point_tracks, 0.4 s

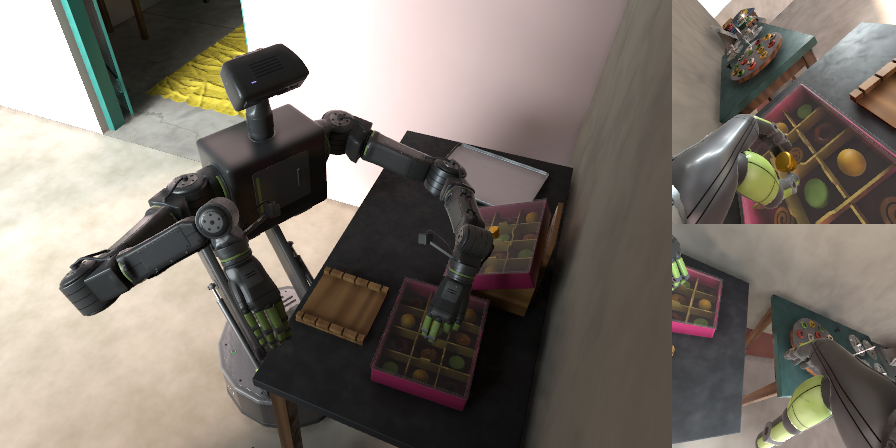R -132 179 998, 2 72 69, 61 54 -58, 96, tips 15 -12 123, 21 106 124, 4 106 125, -13 107 122, -28 104 102. L 226 236 1170, -3 74 67, 50 -57 65, 29, tips 16 -27 123, 24 -72 125, 6 -70 124, -10 -41 58, -22 -41 52. Base. Camera 1053, -2 -72 -69
0: (259.8, 274.9, 0.915)
1: (251.6, 296.5, 1.031)
2: (283.6, 334.9, 0.964)
3: (0.015, -0.012, 0.123)
4: (0.021, 0.106, 0.124)
5: (0.004, 0.106, 0.125)
6: (-0.013, 0.107, 0.122)
7: (-0.028, 0.104, 0.102)
10: (442.9, 292.5, 1.090)
11: (437.9, 319.1, 1.186)
12: (429.9, 334.2, 1.154)
13: (0.016, -0.027, 0.123)
14: (0.024, -0.072, 0.125)
15: (0.006, -0.070, 0.124)
16: (-0.010, -0.041, 0.058)
17: (-0.022, -0.041, 0.052)
base: (0.000, 0.000, 0.000)

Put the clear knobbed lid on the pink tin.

0: (260.0, 274.9, 0.915)
1: (251.7, 296.5, 1.031)
2: (283.8, 334.9, 0.964)
10: (443.0, 292.8, 1.091)
11: (439.3, 317.0, 1.193)
12: (428.8, 336.9, 1.151)
13: (0.015, -0.013, 0.125)
14: (0.024, -0.073, 0.125)
15: (0.006, -0.072, 0.125)
16: (-0.010, -0.041, 0.064)
17: (-0.022, -0.040, 0.058)
